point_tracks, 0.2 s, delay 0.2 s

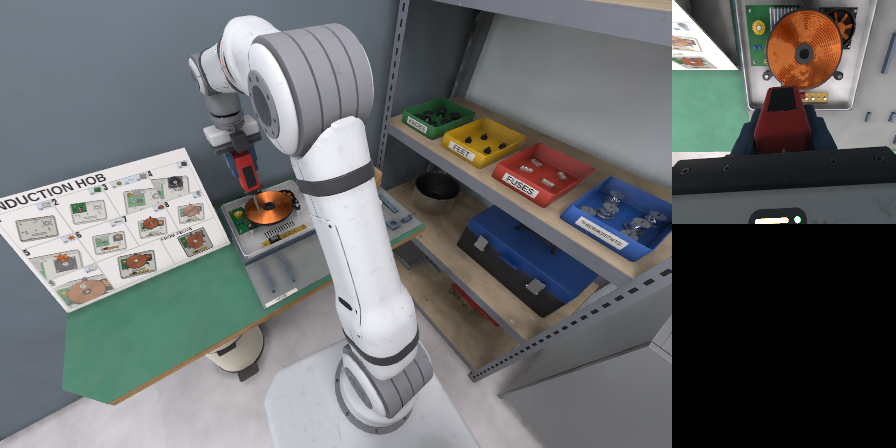R -235 -142 665, 1 67 74, 80 -45 40, 42. Base. Camera 648, 0 -66 -75
0: (229.4, 123.5, 0.575)
1: (232.5, 172.4, 0.652)
2: (255.0, 163.6, 0.677)
base: (0.000, 0.000, 0.000)

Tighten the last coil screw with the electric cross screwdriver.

0: (269.0, 111.9, 0.607)
1: (270.7, 158.3, 0.688)
2: (284.4, 153.5, 0.703)
